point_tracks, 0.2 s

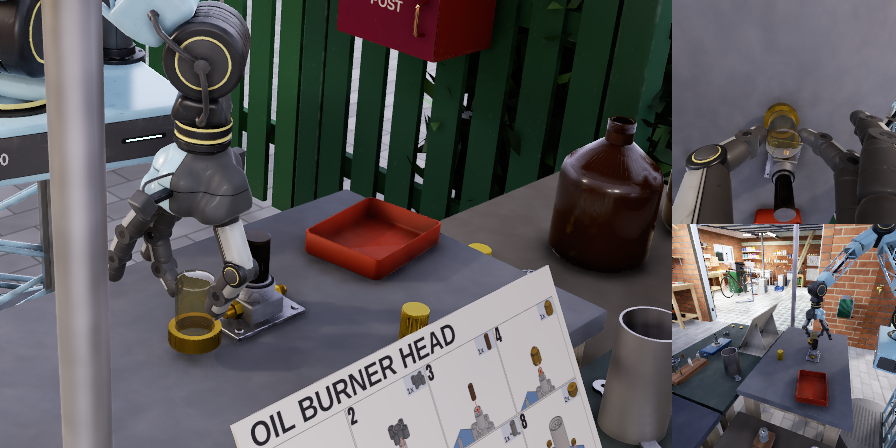R -158 71 1201, -11 88 46, -80 -35 48, 38, tips 0 -33 176, 30 95 176, 0 28 178, -30 98 175. Camera 688, 7 -90 -44
0: (198.9, 190.3, 1.146)
1: (212.9, 296.7, 1.187)
2: (174.6, 276.9, 1.215)
3: (0.000, -0.033, 0.176)
4: (0.030, 0.095, 0.176)
5: (0.000, 0.028, 0.178)
6: (-0.030, 0.098, 0.175)

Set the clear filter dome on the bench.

0: (199.4, 208.6, 1.156)
1: (208.1, 311.1, 1.201)
2: (180.0, 296.3, 1.222)
3: (0.000, -0.017, 0.171)
4: (0.030, 0.094, 0.177)
5: (0.000, 0.004, 0.170)
